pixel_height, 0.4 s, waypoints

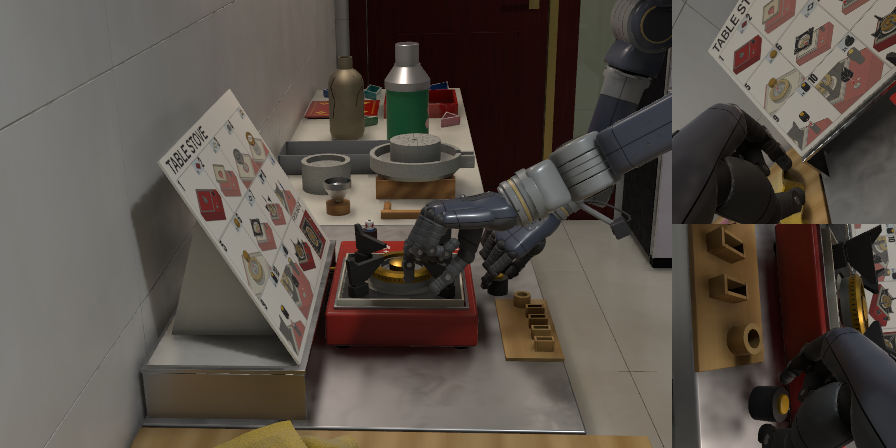R 244 578 1336, -33 87 37, -76 -2 -64, 27, tips 15 18 124, 15 76 126, 6 43 74, -10 40 66, -21 39 59. L 94 443 1027, -45 88 -17, 89 43 -11, 9, tips 15 -30 125, 15 -64 126, 7 -44 74, -10 -40 66, -22 -39 59. Base. Camera 605, -1 34 94, 100 3 0

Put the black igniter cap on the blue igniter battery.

R498278024501499500487t500510500i500489500m500500500r500501499l500500500 L422277163500500500501t500500500i500500500m500500500r500500500l500500500 B500501500
